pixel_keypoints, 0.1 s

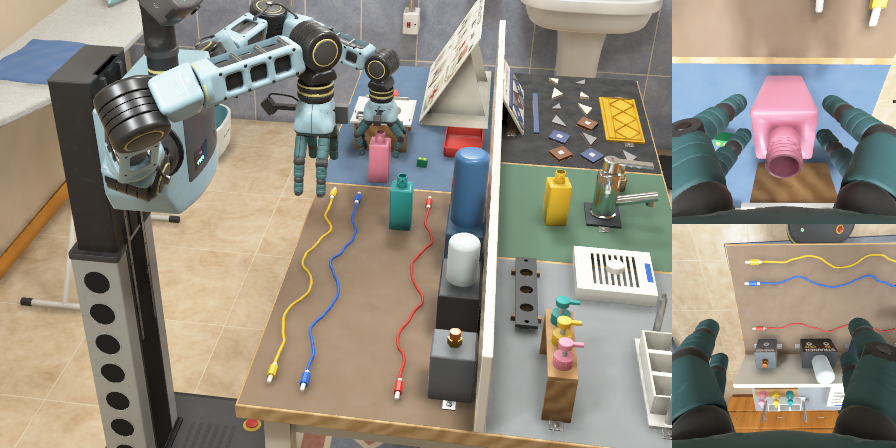R -32 -93 1571, 0 85 53, 16 -52 84, 112, tips 19 -66 131, 19 66 131, -19 66 131, -19 -66 131. L 109 -188 2298, 0 85 52, -99 -9 14, 68, tips 19 42 131, 19 -42 131, -19 -42 131, -19 42 131. Base. Camera 1136, 0 -85 -53

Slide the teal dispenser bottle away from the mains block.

R479321500473446500487391500 L544317499523381499561386499t500500500i500499500m500500500r500501500 B500500500
